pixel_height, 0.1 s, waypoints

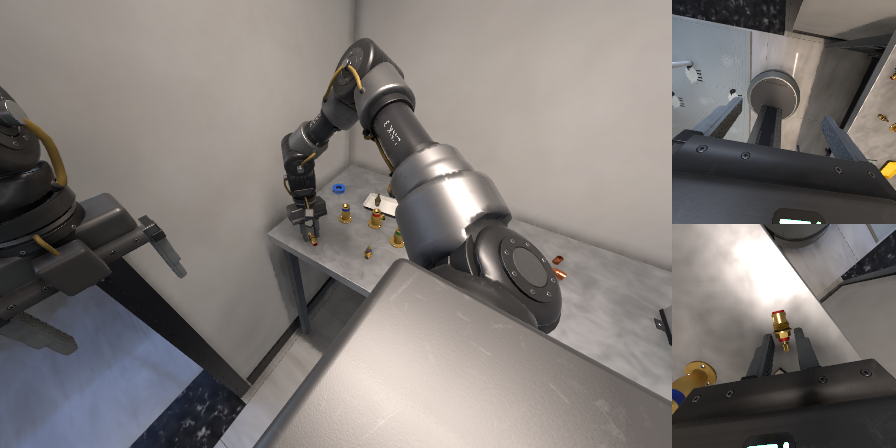R -81 564 533, 7 99 -15, -89 -1 -46, 29. L -251 264 142, 0 100 0, 62 0 79, 110. Camera 579, 0 69 72, 100 0 0

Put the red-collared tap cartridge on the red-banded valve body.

R310234016500500500471 L125300316
